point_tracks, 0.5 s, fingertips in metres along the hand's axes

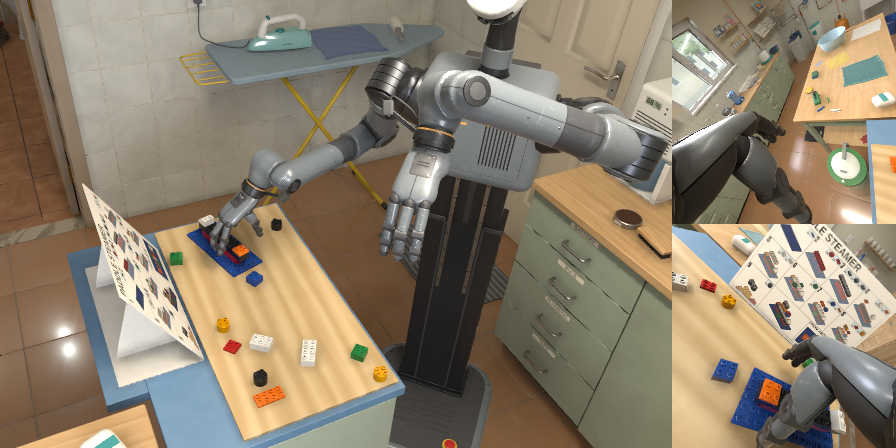R -253 43 1708, -2 76 65, -85 34 -41, 96, tips 17 -12 122, 29 106 123, 6 107 125, -13 40 67. L 107 8 1057, -5 79 62, 35 -56 75, 96, tips 17 13 122, 29 -106 123, 6 -107 125, -18 -107 121. Camera 1191, 5 -79 -62
0: (234.6, 203.7, 1.630)
1: (258.2, 231.7, 1.732)
2: (217.9, 247.2, 1.684)
3 thumb: (0.017, -0.012, 0.122)
4 index: (0.029, 0.106, 0.123)
5 middle: (0.006, 0.107, 0.125)
6 ring: (-0.013, 0.040, 0.067)
10: (410.4, 165.5, 0.983)
11: (410.8, 208.1, 1.101)
12: (391.1, 249.1, 1.014)
13 thumb: (0.017, 0.013, 0.122)
14 index: (0.029, -0.106, 0.123)
15 middle: (0.006, -0.107, 0.125)
16 ring: (-0.018, -0.107, 0.121)

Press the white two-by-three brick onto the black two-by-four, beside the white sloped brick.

0: (240.5, 221.2, 1.575)
1: (256.1, 250.4, 1.674)
2: (230.6, 264.7, 1.631)
3 thumb: (0.017, 0.010, 0.124)
4 index: (0.027, 0.084, 0.125)
5 middle: (0.006, 0.086, 0.124)
10: (410.4, 165.5, 0.983)
11: (410.8, 208.2, 1.101)
12: (391.0, 249.1, 1.014)
